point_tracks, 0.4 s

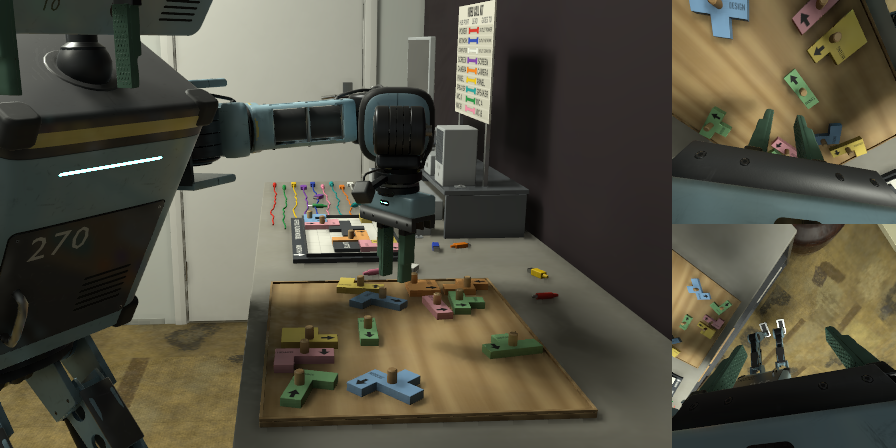R -226 -126 624, 0 97 24, -55 20 -81, 110. L 88 69 1078, -1 97 25, -62 -20 76, 30. Base. Camera 444, 0 -97 -24
0: (58.9, -72.9, 0.595)
1: (130.6, 73.7, 0.677)
2: (1.9, 79.3, 0.571)
10: (396.3, 190.3, 1.048)
11: (382.8, 265.4, 1.097)
12: (405.7, 273.7, 1.059)
base: (0.000, 0.000, 0.000)

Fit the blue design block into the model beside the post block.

0: (58.6, -72.7, 0.595)
1: (130.3, 73.9, 0.676)
2: (1.5, 79.6, 0.571)
10: (395.1, 213.4, 0.943)
11: (381.6, 295.1, 0.993)
12: (403.9, 306.2, 0.952)
